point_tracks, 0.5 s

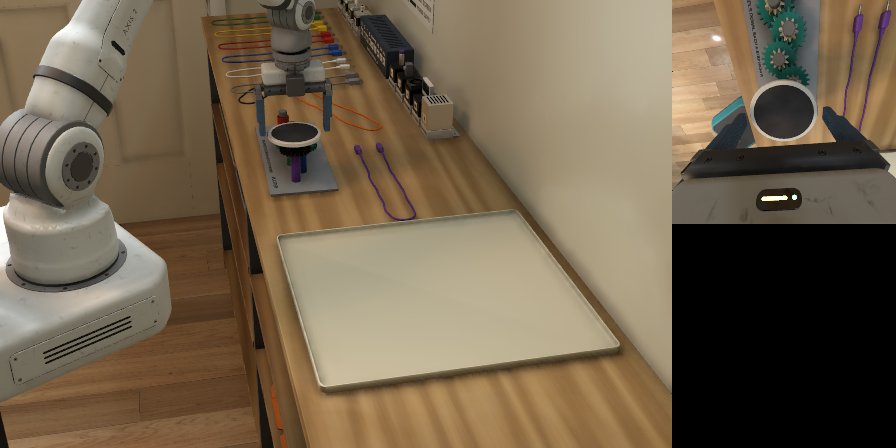R -77 -183 1770, 1 87 50, 99 -9 14, 110. Base. Camera 837, -1 -87 -49
0: (291.6, 64.3, 1.710)
1: (258.9, 127.8, 1.761)
2: (327.9, 122.6, 1.779)
base: (0.000, 0.000, 0.000)

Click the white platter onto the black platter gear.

0: (277.0, 31.5, 1.644)
1: (243.6, 98.6, 1.695)
2: (315.4, 93.3, 1.713)
